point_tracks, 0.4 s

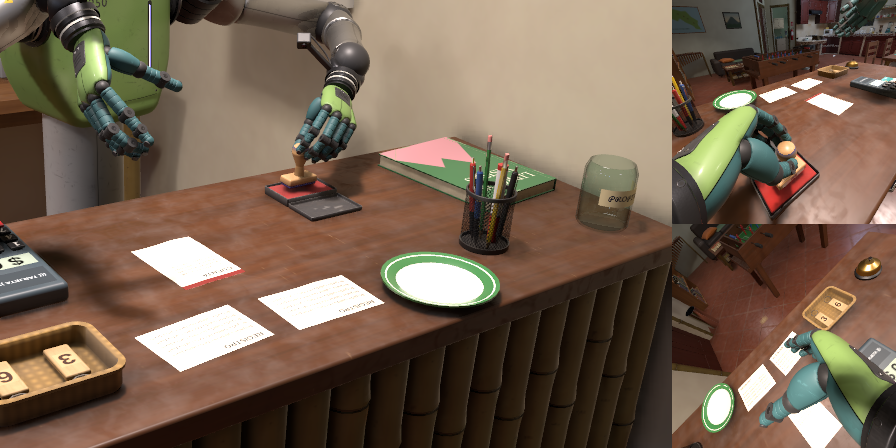R -230 -145 1253, 80 53 29, -22 71 -67, 96, tips 15 -12 123, 21 106 124, 4 106 125, -13 107 122, -28 104 102. L -60 -133 1687, -56 83 -5, -33 -16 93, 25, tips 16 -26 124, 21 -66 125, 4 -66 125, -12 -61 122, -27 -62 109. Camera 644, 8 -91 -40
0: (76.9, 58.0, 1.218)
1: (172.7, 84.0, 1.292)
2: (141.9, 140.2, 1.214)
3: (0.015, -0.012, 0.123)
4: (0.021, 0.106, 0.124)
5: (0.004, 0.106, 0.125)
6: (-0.013, 0.107, 0.122)
7: (-0.028, 0.104, 0.102)
10: (339.2, 90.8, 1.694)
11: (297.0, 145.9, 1.708)
12: (304.5, 148.1, 1.666)
13: (0.016, -0.026, 0.124)
14: (0.021, -0.066, 0.125)
15: (0.004, -0.066, 0.125)
16: (-0.012, -0.061, 0.122)
17: (-0.027, -0.062, 0.109)

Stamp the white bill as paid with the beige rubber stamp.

0: (76.8, 58.1, 1.218)
1: (172.6, 84.1, 1.292)
2: (141.8, 140.4, 1.214)
10: (320.4, 85.0, 1.624)
11: (278.4, 143.2, 1.632)
12: (283.3, 144.8, 1.605)
13: (0.017, -0.039, 0.121)
14: (0.021, -0.059, 0.124)
15: (0.004, -0.061, 0.123)
